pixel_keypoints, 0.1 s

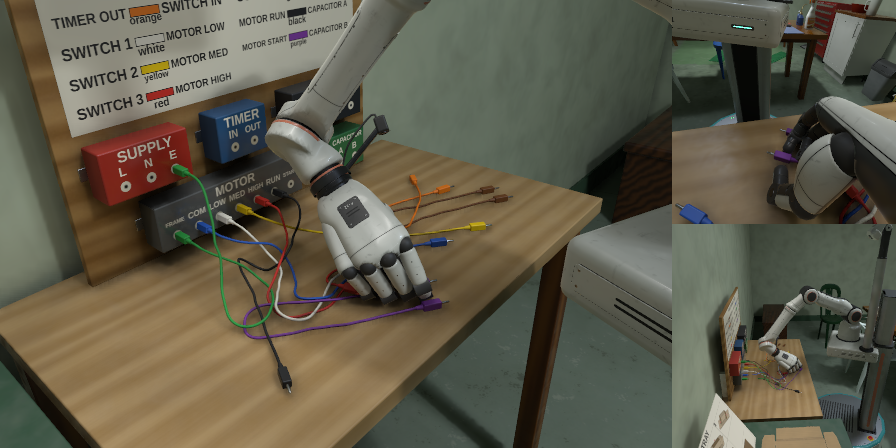R 124 95 862, 50 70 52, 25 45 -86, 10, tips 25 44 155, 25 89 156, 9 62 105, -14 57 94, -30 55 85. Base. Camera 497, -4 -88 -48

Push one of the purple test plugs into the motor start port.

R544512501576583503584602499t498500500i500500500m500500500r500500500l500500500 B500500500
